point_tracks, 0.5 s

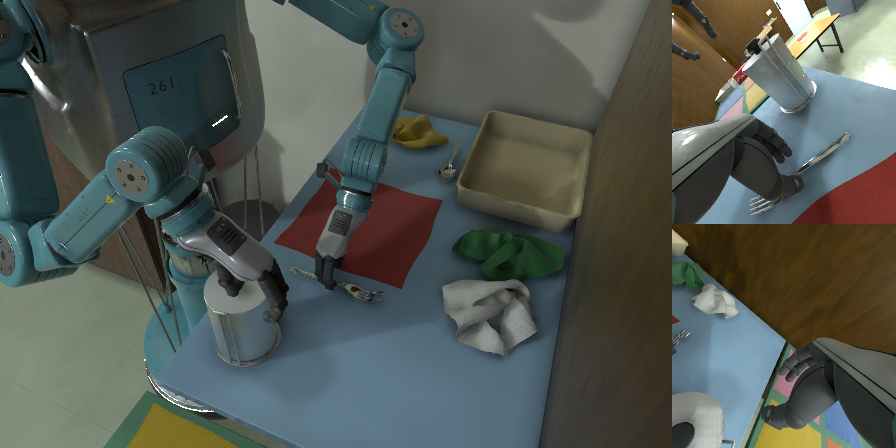R -111 99 687, 0 72 70, 87 34 -35, 49, tips 15 15 124, 21 79 125, 4 79 125. L -6 90 972, 0 72 70, 41 -64 65, 30, tips 15 -23 124, 21 -68 126, 4 -69 125. Base. Camera 1582, 0 -72 -70
0: (239.6, 233.8, 0.604)
1: (230.4, 287.1, 0.700)
2: (272.7, 307.5, 0.675)
3: (0.015, 0.015, 0.124)
4: (0.021, 0.079, 0.125)
5: (0.004, 0.079, 0.125)
10: (331.5, 225.2, 0.888)
11: (337.2, 261.5, 0.989)
12: (326.2, 280.3, 0.956)
13: (0.015, -0.023, 0.124)
14: (0.021, -0.068, 0.126)
15: (0.004, -0.069, 0.125)
base: (0.000, 0.000, 0.000)

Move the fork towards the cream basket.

3: (0.016, 0.015, 0.124)
10: (331.8, 230.8, 0.898)
11: (337.3, 266.5, 0.998)
12: (326.7, 284.7, 0.966)
13: (0.015, -0.025, 0.124)
14: (0.021, -0.069, 0.126)
15: (0.004, -0.070, 0.125)
